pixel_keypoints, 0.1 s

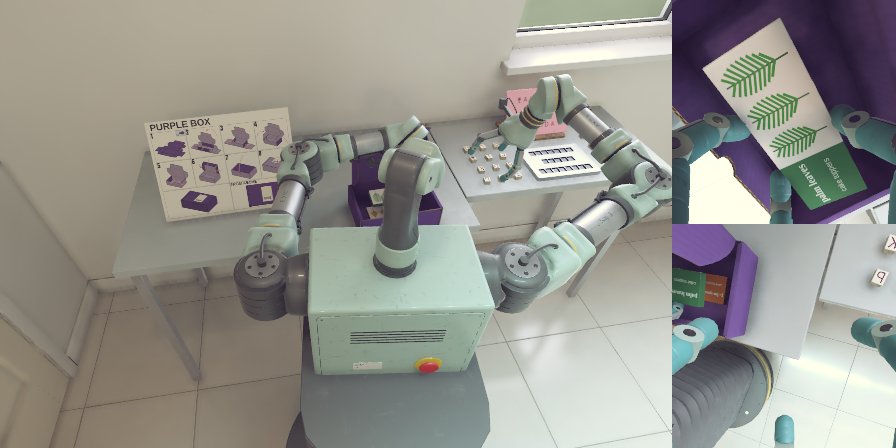R 432 -182 1149, -28 48 83, 94 29 15, 110, tips 0 -63 146, 55 32 147, -55 32 147. L 180 -80 1233, -1 61 79, -20 -78 59, 61, tips 0 46 146, 28 -20 145, -29 -20 145. Base. Camera 1724, -2 -70 -72

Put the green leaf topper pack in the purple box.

R683357500635390501674410500t500500500i500500500m500500500 L563426525555456519560480526t500487498i495508498m504508498 B500500500
